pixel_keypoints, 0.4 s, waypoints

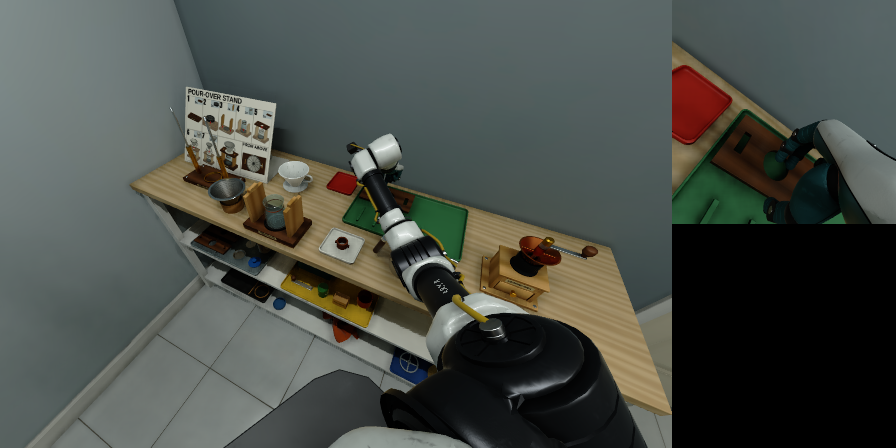R 156 -130 860, -2 68 73, 43 -65 62, 40, tips 15 19 124, 24 74 125, 6 74 126, -10 40 66, -21 40 59. Base. Head -35 44. Camera 630, 3 -69 -73

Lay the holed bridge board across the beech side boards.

R554406531545458524551442530t500499500i500500500m500500500r500500499l500500500 B500500500 E501500
